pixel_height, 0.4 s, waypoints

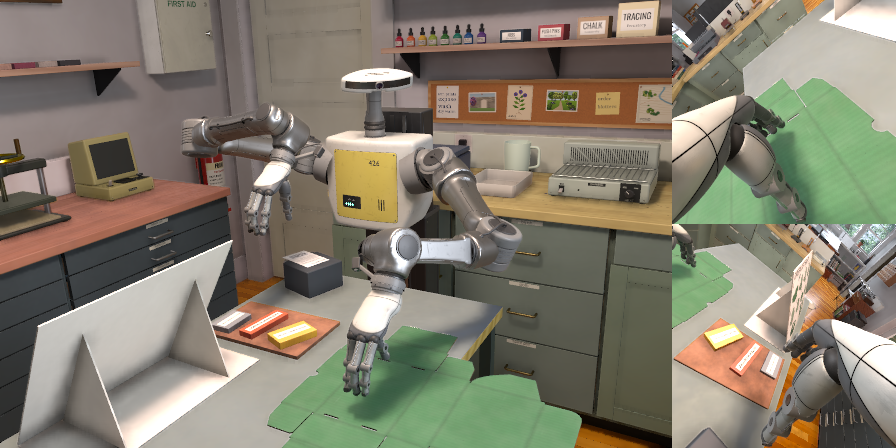R -168 414 1374, 0 100 0, -54 0 -84, 104, tips 9 -10 133, 25 112 135, 7 113 135, -11 113 131. L 29 585 966, 1 100 2, 50 -2 86, 104, tips 9 10 133, 25 -112 135, 6 -113 135, -11 -113 131. Base. Camera 637, -1 30 96, 100 5 0

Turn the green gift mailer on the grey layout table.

R275222223500500500500 L363382031499500500500
